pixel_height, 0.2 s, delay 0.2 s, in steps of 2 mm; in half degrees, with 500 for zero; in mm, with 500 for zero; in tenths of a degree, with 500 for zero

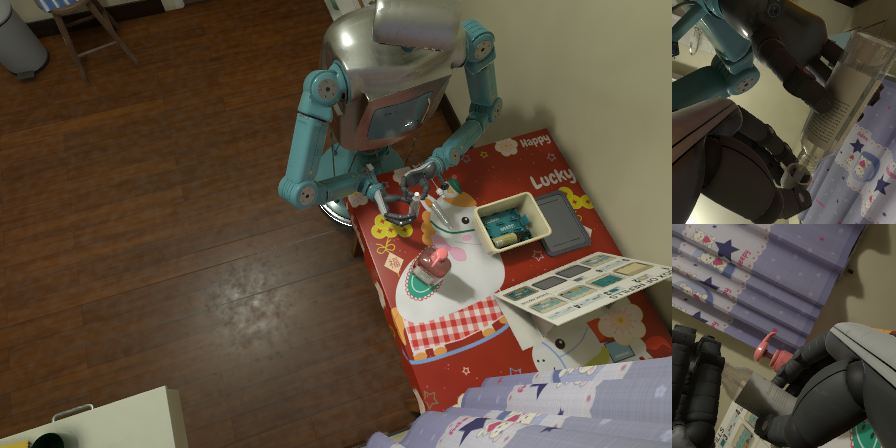R 275 1218 545, 92 -33 -23, -23 3 -97, 25, tips 16 25 124, 21 65 126, 4 66 125. L 268 1134 552, -11 -44 -89, 99 -13 -6, 17, tips 16 -28 125, 21 -62 126, 4 -58 125. Base. Camera 2061, 3 93 38, 100 -3 0

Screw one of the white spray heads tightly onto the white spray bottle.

R412209421500500500485t502520494i498486496m500494498 L415195463500500500485t500486496i500507498m500506497 B500500500
